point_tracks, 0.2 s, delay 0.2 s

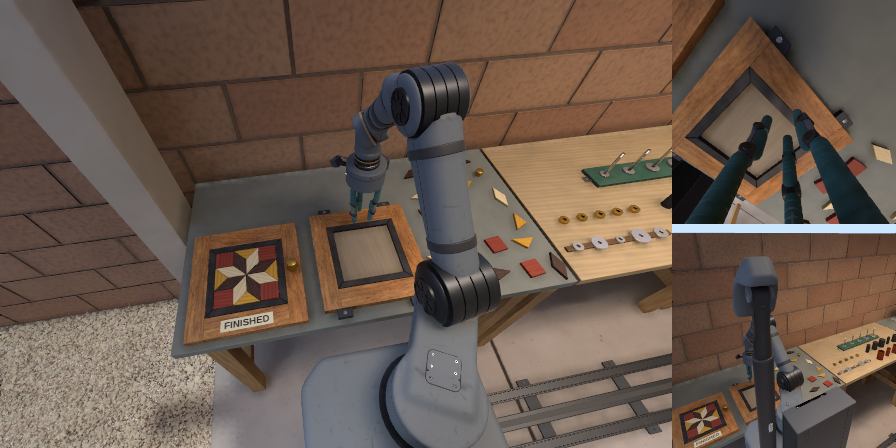R 74 -30 892, 0 61 79, -18 -78 60, 38. Base. Head -10 52. Camera 768, 0 -62 -79
0: (363.3, 183.8, 0.796)
1: (362.4, 220.3, 0.874)
2: (357.9, 205.5, 0.909)
base: (0.000, 0.000, 0.000)
head: (-0.173, 0.908)

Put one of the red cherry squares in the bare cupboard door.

0: (363.5, 181.0, 0.790)
1: (362.7, 218.2, 0.867)
2: (358.1, 203.3, 0.902)
head: (-0.175, 0.907)
